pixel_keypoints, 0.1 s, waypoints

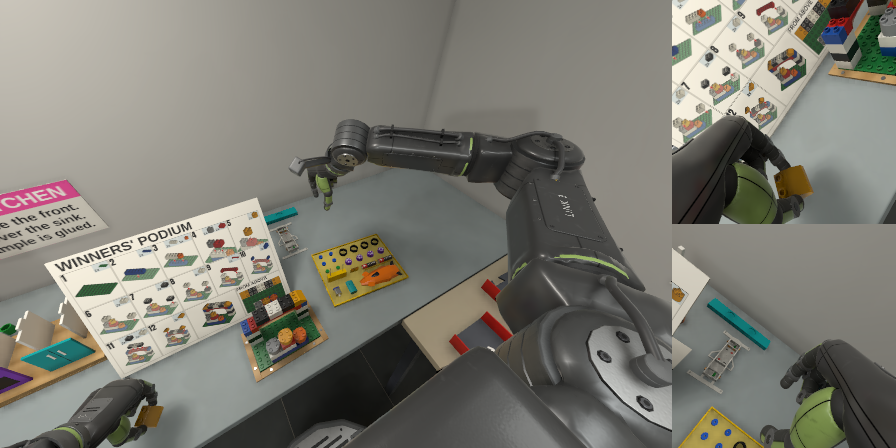R -38 -65 645, 0 71 70, -51 -61 61, 28, tips 15 17 124, 15 76 125, 6 44 74, -10 40 66, -21 39 59. L -355 357 468, -1 72 70, 6 70 -71, 15, tips 14 -24 124, 15 -64 125, 6 -45 63, -10 -42 56, -22 -42 51. Base. Camera 1439, 0 -71 -70

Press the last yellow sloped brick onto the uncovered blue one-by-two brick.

R482399499490470496479453503t500500500i500500500m500500500r500500500l500501499 L284766490319795504327776481t504463485i507537481m500501501r500500500l500500500 B500500500
